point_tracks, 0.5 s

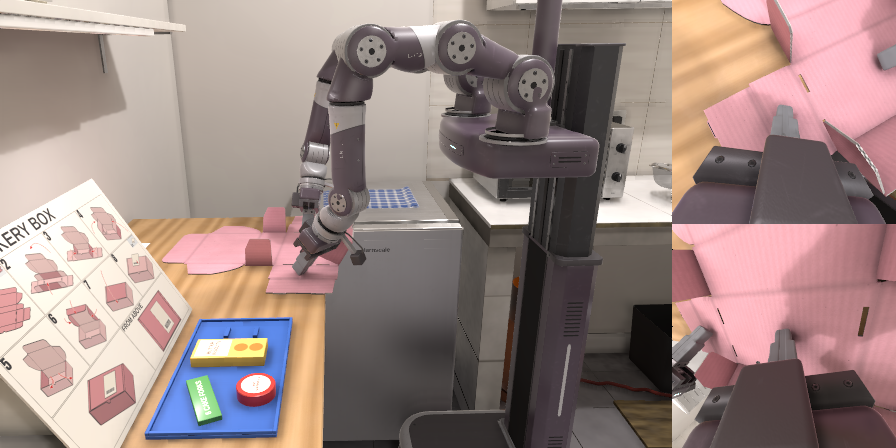R -75 37 1332, -9 99 -13, -1 13 99, 0. L -78 95 1150, -46 65 61, 63 -24 74, 0. Base. Camera 1378, -1 -95 -32
0: (310.1, 191.4, 1.347)
1: (305.3, 237.2, 1.322)
2: (305.6, 238.0, 1.342)
10: (323.9, 231.4, 1.078)
11: (302.4, 264.8, 1.158)
12: (296.2, 267.5, 1.143)
base: (0.000, 0.000, 0.000)

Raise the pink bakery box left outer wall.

0: (310.5, 193.6, 1.348)
1: (305.8, 239.4, 1.322)
2: (306.1, 240.2, 1.342)
10: (335.2, 225.4, 1.060)
11: (313.8, 258.9, 1.143)
12: (307.4, 261.8, 1.129)
